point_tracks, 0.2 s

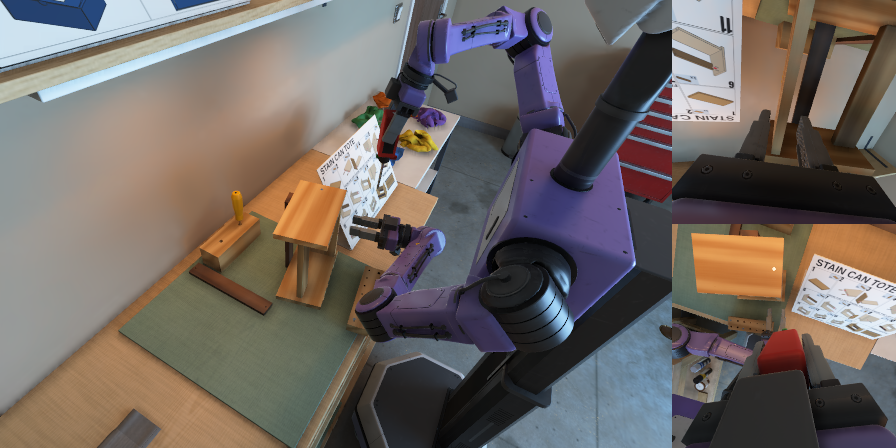R 123 -219 833, -35 67 65, -1 -70 71, 46. L 56 4 1008, -97 -21 10, -22 67 -71, 36. Base. Camera 874, 9 -71 -70
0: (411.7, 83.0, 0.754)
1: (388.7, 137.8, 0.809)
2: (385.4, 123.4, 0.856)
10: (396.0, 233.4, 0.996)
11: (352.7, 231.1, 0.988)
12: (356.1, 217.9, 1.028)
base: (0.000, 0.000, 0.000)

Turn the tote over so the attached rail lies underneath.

0: (411.9, 82.6, 0.754)
1: (388.6, 136.3, 0.812)
2: (385.8, 124.1, 0.852)
10: (390.9, 232.6, 0.997)
11: (347.1, 231.5, 0.984)
12: (351.9, 215.2, 1.033)
